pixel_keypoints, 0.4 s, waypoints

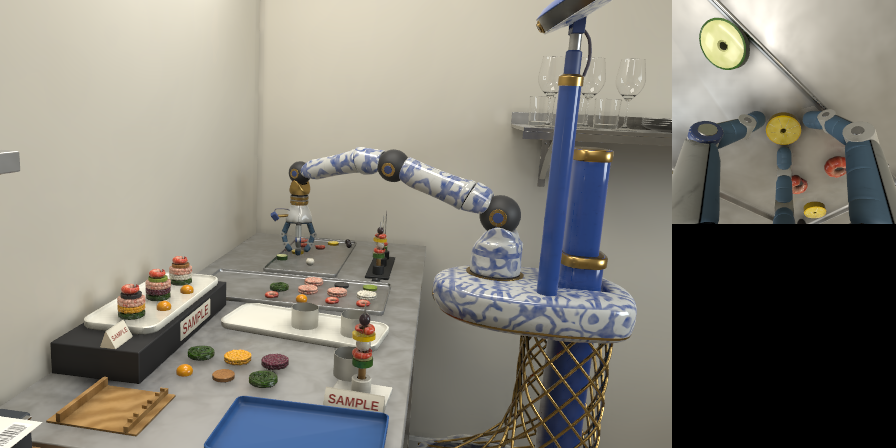R -125 81 2004, -4 98 19, -5 -20 98, 48, tips 0 -32 147, 28 16 146, -27 16 147. Base. Camera 498, 4 -98 -20

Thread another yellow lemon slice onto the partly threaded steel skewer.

R462482500461538503461533497t500508500i495497500m506496500 B500500500
